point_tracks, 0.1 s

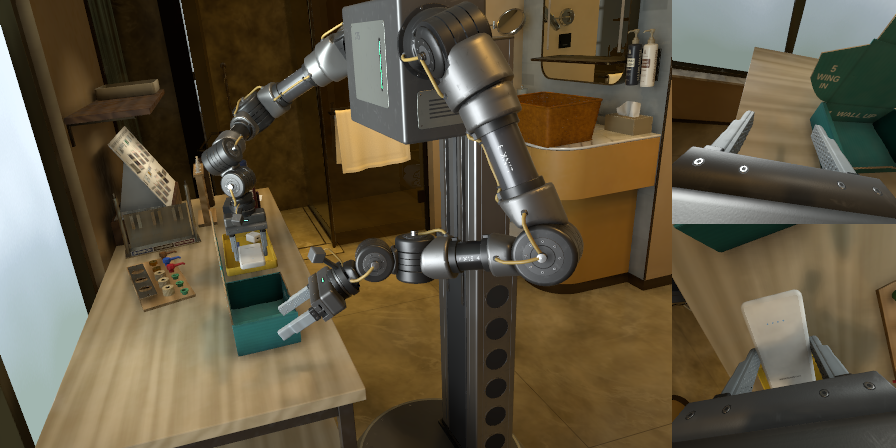R -236 82 1441, 10 93 35, -97 17 -17, 68. L -97 185 1001, -81 57 13, -10 -34 93, 80. Base. Camera 641, -9 -93 -35
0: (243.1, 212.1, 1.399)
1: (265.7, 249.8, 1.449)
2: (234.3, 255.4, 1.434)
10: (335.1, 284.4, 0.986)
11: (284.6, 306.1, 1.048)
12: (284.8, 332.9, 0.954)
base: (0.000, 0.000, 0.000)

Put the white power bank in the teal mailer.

0: (243.8, 210.7, 1.340)
1: (265.9, 250.2, 1.389)
2: (236.1, 255.6, 1.375)
10: (335.4, 284.4, 0.986)
11: (284.8, 306.0, 1.048)
12: (285.1, 332.9, 0.954)
